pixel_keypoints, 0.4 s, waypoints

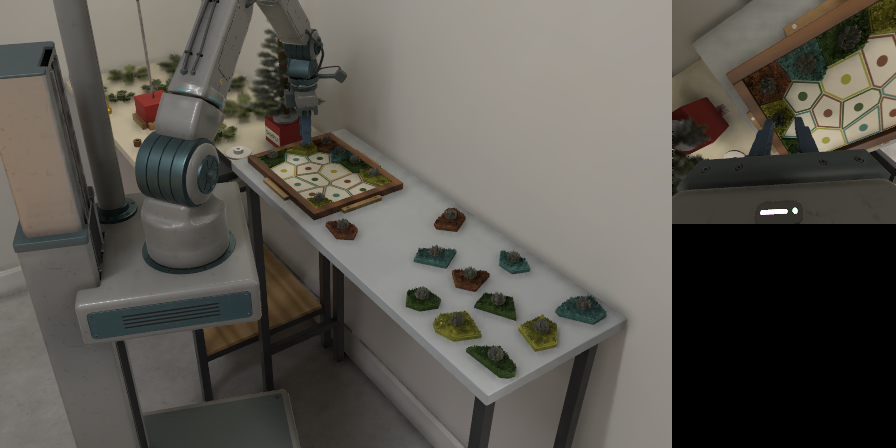R -73 -217 1740, 1 83 55, 18 54 -82, 30. Camera 1621, -1 -83 -55

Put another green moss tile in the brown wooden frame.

R505324425502389432507407425
